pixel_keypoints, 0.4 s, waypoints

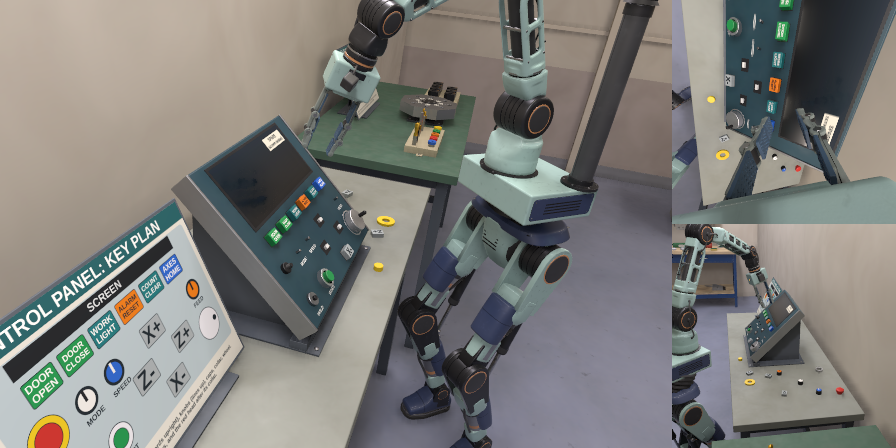R -33 -176 1099, -41 75 52, -90 -27 -33, 44. Base. Camera 1480, 9 -88 -47

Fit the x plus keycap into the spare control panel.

R499260557500347531477332572 B500500500
